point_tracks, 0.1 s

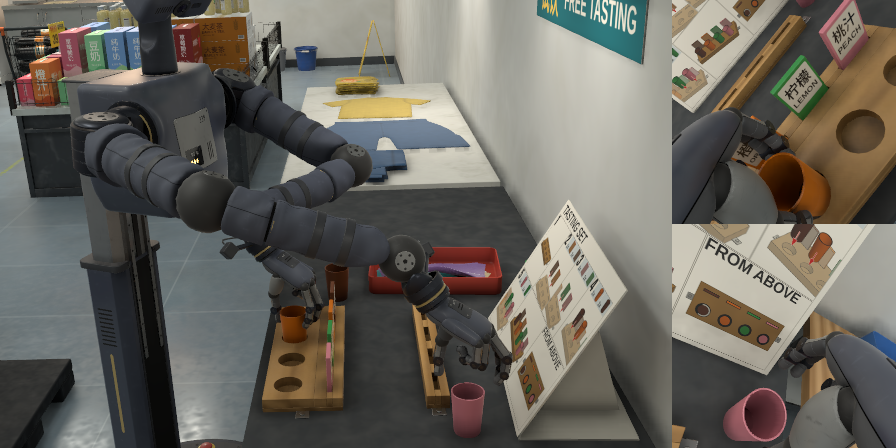R 214 237 1285, 4 94 34, 96 6 -27, 80, tips 15 -1 125, 24 94 126, 7 94 125, -10 40 66, -22 39 60. L -80 186 1574, 4 94 35, -93 -9 35, 45, tips 15 -12 125, 23 -72 126, 6 -72 125, -10 -43 56, -22 -41 51. Base. Camera 785, -4 -94 -35
0: (469.2, 303.0, 1.244)
1: (437.0, 367.0, 1.299)
2: (499.4, 373.8, 1.272)
3: (0.015, -0.001, 0.125)
4: (0.024, 0.094, 0.126)
5: (0.007, 0.094, 0.125)
6: (-0.010, 0.040, 0.066)
7: (-0.022, 0.039, 0.060)
10: (290.9, 261.5, 1.533)
11: (279.6, 315.4, 1.586)
12: (309.6, 319.8, 1.563)
13: (0.015, -0.012, 0.125)
14: (0.023, -0.072, 0.126)
15: (0.006, -0.072, 0.125)
16: (-0.010, -0.043, 0.056)
17: (-0.022, -0.041, 0.051)
base: (0.000, 0.000, 0.000)

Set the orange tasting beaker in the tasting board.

0: (469.2, 303.0, 1.244)
1: (437.0, 367.1, 1.299)
2: (499.4, 373.9, 1.272)
7: (-0.021, 0.039, 0.060)
10: (291.0, 261.7, 1.533)
11: (279.2, 315.5, 1.587)
12: (310.1, 320.1, 1.563)
13: (0.015, -0.011, 0.125)
14: (0.023, -0.074, 0.126)
15: (0.006, -0.074, 0.125)
16: (-0.011, -0.042, 0.056)
17: (-0.021, -0.041, 0.051)
